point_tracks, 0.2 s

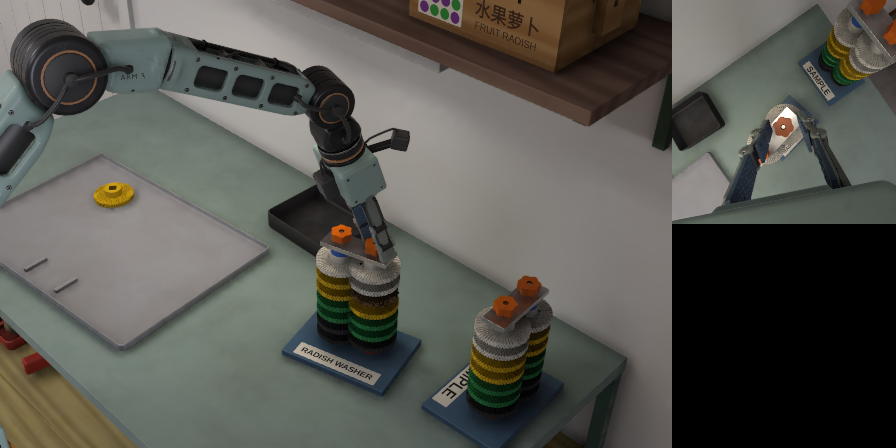R 62 23 1447, 28 68 68, 45 53 -72, 45. Base. Camera 1116, 0 -80 -59
0: (354.4, 182.4, 1.366)
1: (365.3, 227.0, 1.471)
2: (385.8, 250.1, 1.423)
base: (0.000, 0.000, 0.000)

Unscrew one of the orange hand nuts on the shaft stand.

0: (354.5, 182.4, 1.366)
1: (371.3, 233.7, 1.456)
2: (379.6, 243.0, 1.437)
